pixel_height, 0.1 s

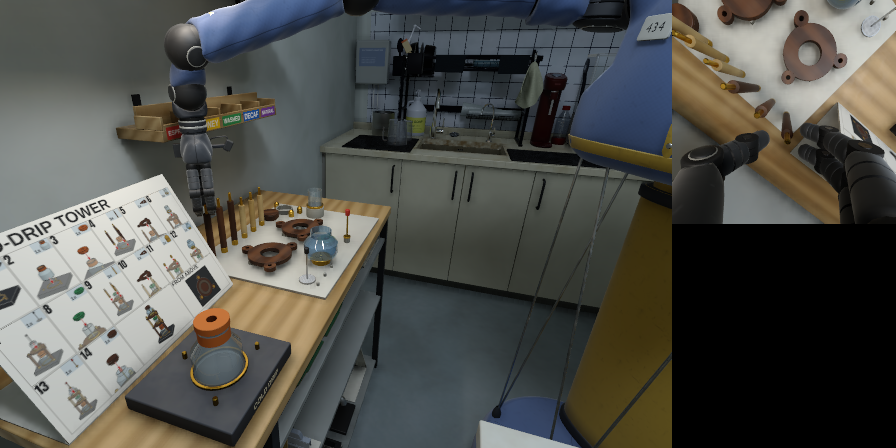R -327 323 850, 0 100 1, 33 1 -95, 38, tips 0 -30 177, 15 30 178, -15 30 178. Base. Camera 492, 0 40 91, 100 -1 0

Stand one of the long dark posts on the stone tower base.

R205208154499500500492t500505500i500495500m500496500 B500500500
